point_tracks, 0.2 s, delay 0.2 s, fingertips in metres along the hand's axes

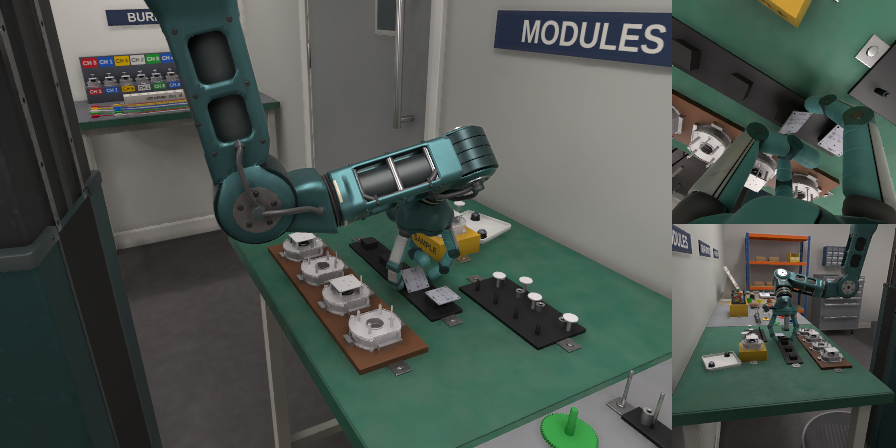R 119 73 793, -5 83 55, 41 52 -75, 52, tips 0 30 106, 32 18 152, -32 18 153. Base. Camera 429, -2 -91 -42
0: (420.2, 204.6, 0.727)
1: (397.7, 255.4, 0.820)
2: (421.2, 281.9, 0.766)
3 thumb: (0.000, 0.030, 0.106)
4 index: (0.032, 0.018, 0.152)
5 middle: (-0.032, 0.018, 0.153)
base: (0.000, 0.000, 0.000)

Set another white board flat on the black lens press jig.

0: (420.1, 204.6, 0.727)
1: (398.5, 256.4, 0.817)
2: (420.1, 280.7, 0.768)
4 index: (0.028, 0.016, 0.153)
5 middle: (-0.027, 0.016, 0.154)
